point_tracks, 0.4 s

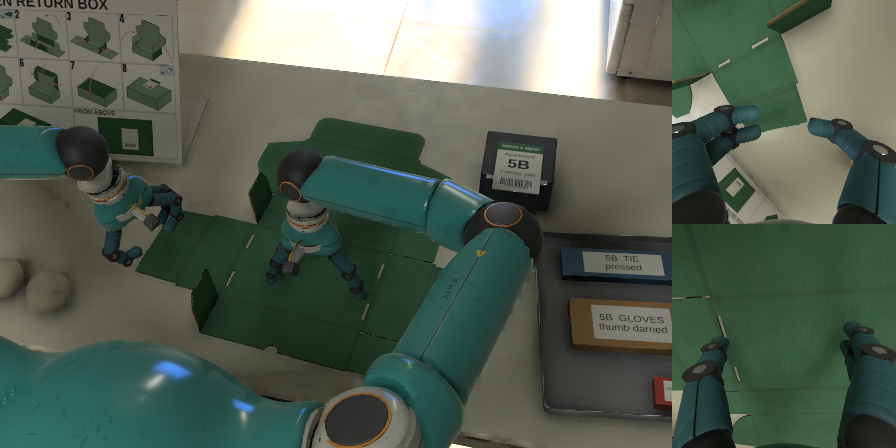R -31 91 1292, 6 67 74, -94 -20 26, 126, tips 0 -73 147, 12 73 147, -12 73 147. L -286 25 1285, 23 51 83, -66 71 -25, 46, tips 0 33 130, 12 -31 131, -12 -31 131. Base. Camera 1061, -6 -66 -75
0: (309.0, 230.2, 1.203)
1: (359.7, 291.1, 1.272)
2: (272.8, 270.9, 1.311)
3: (0.000, -0.073, 0.147)
4: (0.012, 0.073, 0.147)
5: (-0.012, 0.073, 0.147)
10: (118.6, 198.0, 1.185)
11: (137.7, 254.1, 1.276)
12: (168.0, 224.0, 1.293)
13: (0.000, 0.033, 0.130)
14: (0.012, -0.031, 0.131)
15: (-0.012, -0.031, 0.131)
base: (0.000, 0.000, 0.000)

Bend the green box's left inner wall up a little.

0: (291.5, 202.2, 1.254)
1: (341.5, 261.5, 1.324)
2: (258.4, 242.9, 1.363)
3: (0.000, -0.075, 0.146)
4: (0.012, 0.074, 0.146)
5: (-0.012, 0.073, 0.146)
10: (110.9, 207.4, 1.227)
11: (130.6, 261.0, 1.318)
12: (147.7, 225.4, 1.345)
13: (0.000, 0.033, 0.129)
